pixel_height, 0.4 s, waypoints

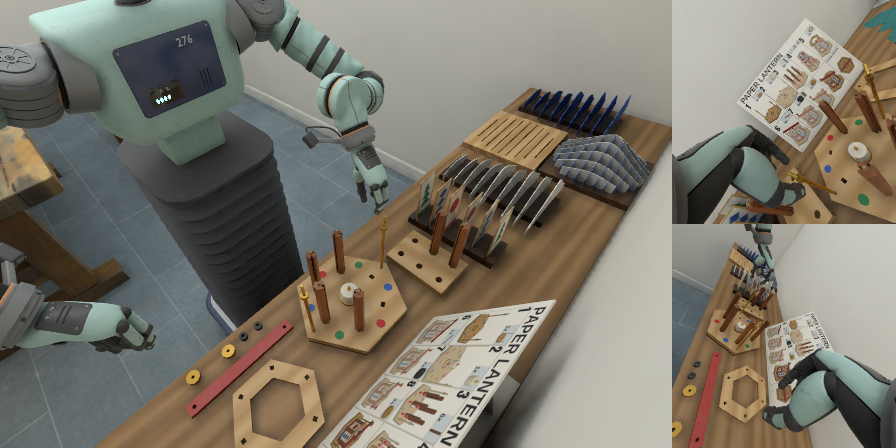R -289 399 171, 0 100 0, 100 0 8, 16, tips 13 20 104, 13 60 105, 5 36 62. L 36 460 470, 0 100 0, -57 0 82, 17, tips 12 -19 105, 13 -61 105, 6 -36 62. Base. Camera 689, -5 74 67, 100 7 0

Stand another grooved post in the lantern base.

R130344291t500499500i500500500m500500500 L413201212500557500499t500499500i500500500m500500500
